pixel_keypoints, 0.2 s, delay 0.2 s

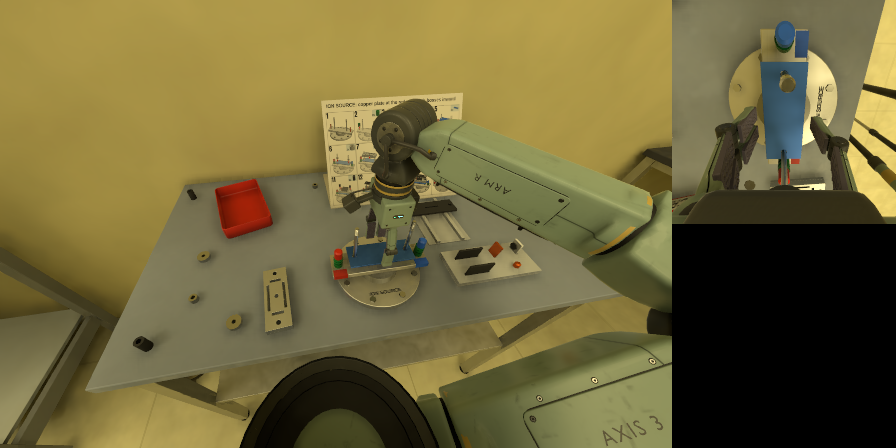R 97 44 494, 1 71 70, 17 69 -70, 68. Base. Head 2 45. Camera 1329, 0 -70 -71

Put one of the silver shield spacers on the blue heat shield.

R542396379532468382541495421 B500500500
